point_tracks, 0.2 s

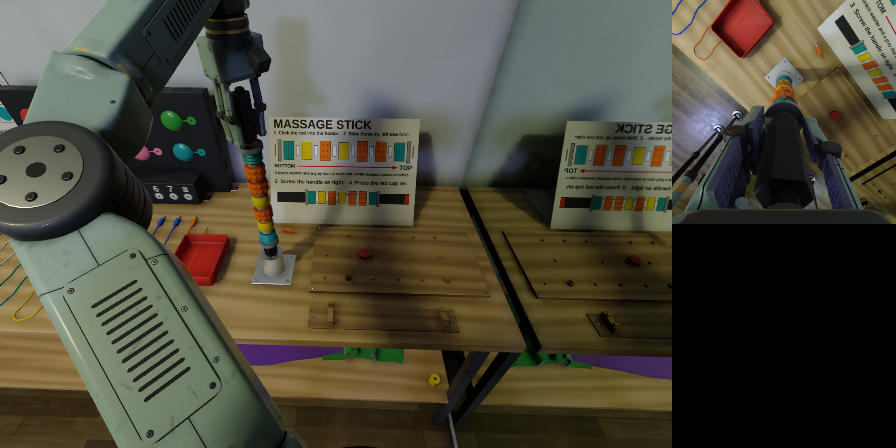R -157 -167 566, 0 75 66, 71 -47 53, 40. Base. Head 11 42. Camera 625, 0 -75 -67
0: (231.9, 54.6, 0.486)
1: (231.5, 134.3, 0.550)
2: (260.6, 123.6, 0.582)
base: (0.000, 0.000, 0.000)
head: (0.201, 0.728)

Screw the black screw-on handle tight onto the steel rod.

0: (231.8, 54.4, 0.486)
1: (237.5, 136.1, 0.545)
2: (254.7, 121.7, 0.588)
head: (0.199, 0.728)
